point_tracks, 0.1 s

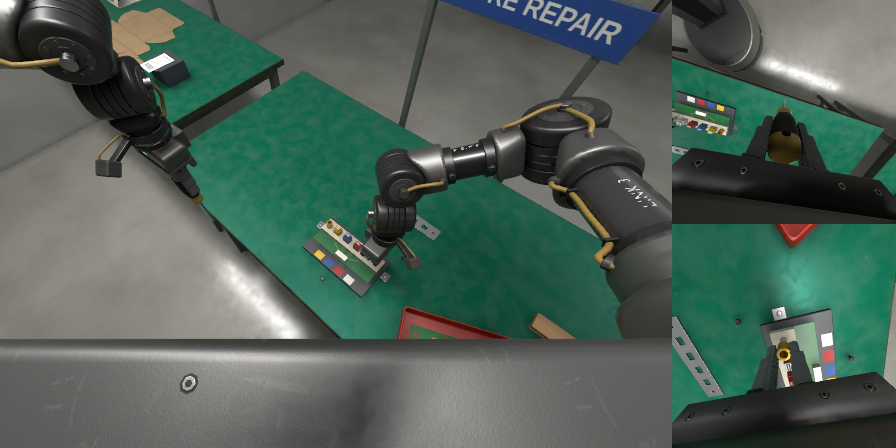R 107 84 720, 0 50 87, -67 64 -37, 17. L -301 -80 569, 0 50 86, -80 -51 30, 32. Base. Head 0 60. Camera 1528, 0 -50 -87
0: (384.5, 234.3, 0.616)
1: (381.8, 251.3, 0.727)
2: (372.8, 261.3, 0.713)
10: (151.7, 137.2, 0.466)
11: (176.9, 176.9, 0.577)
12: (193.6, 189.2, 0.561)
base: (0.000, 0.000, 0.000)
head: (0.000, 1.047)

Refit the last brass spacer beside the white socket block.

0: (384.8, 234.9, 0.618)
1: (381.3, 252.5, 0.728)
2: (373.7, 260.9, 0.717)
10: (151.7, 137.1, 0.465)
11: (182.0, 180.5, 0.572)
12: (188.4, 185.3, 0.566)
